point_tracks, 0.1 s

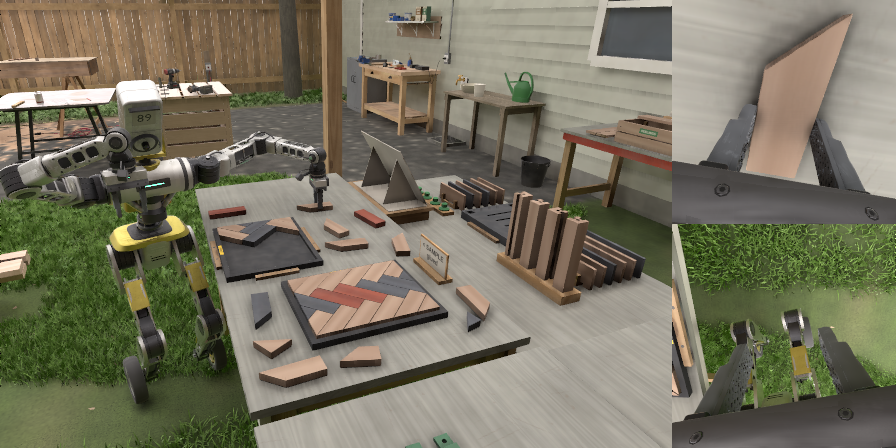R -597 -40 1351, 1 91 41, -82 24 -52, 60. L -75 -87 1957, 1 91 41, -29 -39 87, 49. Base. Camera 749, -1 -91 -41
0: (123.1, 170.0, 1.302)
1: (145.1, 206.2, 1.372)
2: (116.6, 212.3, 1.330)
10: (316.6, 175.5, 1.907)
11: (315.2, 199.6, 1.987)
12: (319.4, 205.4, 1.927)
base: (0.000, 0.000, 0.000)

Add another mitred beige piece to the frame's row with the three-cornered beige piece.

0: (123.1, 170.0, 1.302)
1: (145.1, 206.2, 1.372)
2: (116.6, 212.4, 1.330)
10: (316.7, 175.4, 1.907)
11: (315.5, 199.8, 1.984)
12: (319.3, 205.1, 1.929)
